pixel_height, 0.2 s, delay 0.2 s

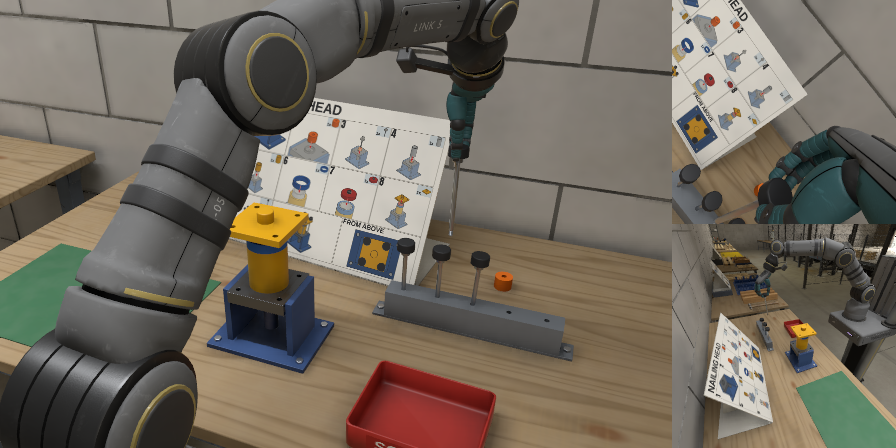R 165 301 781, -3 100 -9, 26 9 96, 20, tips 13 22 104, 19 54 105, 4 55 105. Base. Camera 605, 0 47 88, 100 0 0

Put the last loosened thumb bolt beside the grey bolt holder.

R523198232497541501485t502519494i499492497m500490496
